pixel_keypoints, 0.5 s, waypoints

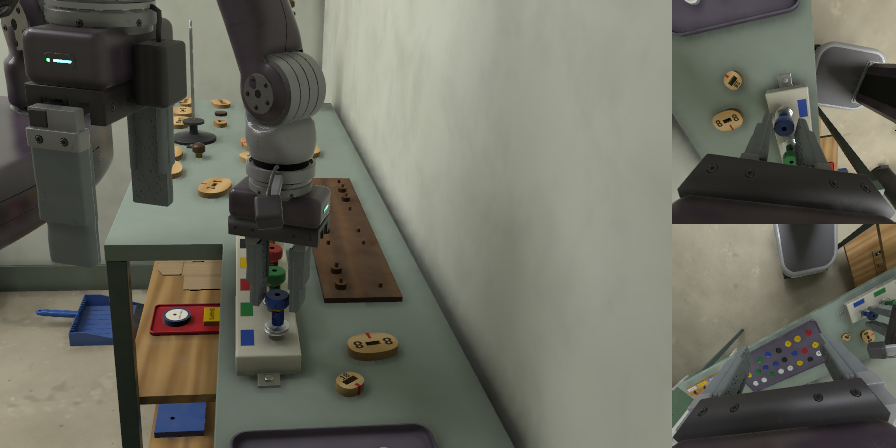R -145 -7 455, -5 92 39, 20 -37 91, 94. L -63 76 741, -6 92 39, -97 -14 19, 33. Base. Camera 442, 5 -92 -39

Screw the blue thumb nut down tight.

R268205500 L445449501424608481458598520 B500500500
